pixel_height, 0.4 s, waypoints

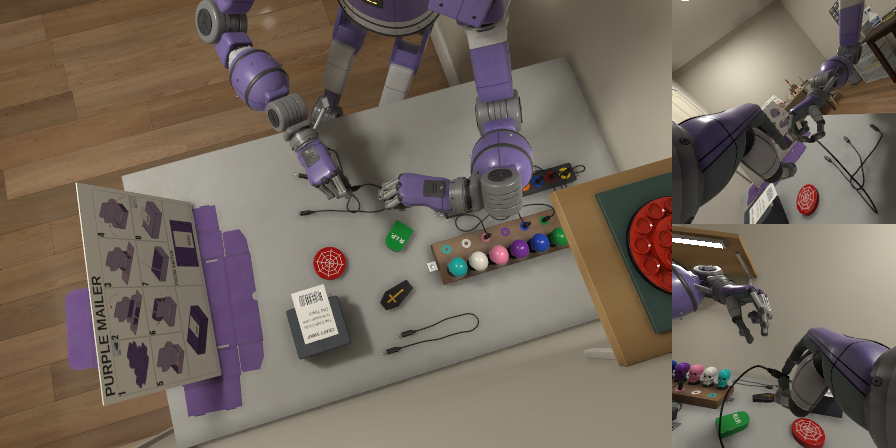R 39 1024 312, 61 62 -49, 6 -65 -75, 0, tips 18 35 107, 19 55 108, 6 45 63, -10 44 56. L 119 960 280, -47 88 -6, 87 46 -18, 12, tips 15 -27 124, 15 -67 125, 7 -43 74, -10 -40 66. Base. Camera 1181, 1 97 23, 100 -1 0

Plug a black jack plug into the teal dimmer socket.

R348189164506516466500t501510495i502490494m500500501r500499501 L376176233463529521501t500500500m500500500r500500500 B500500500
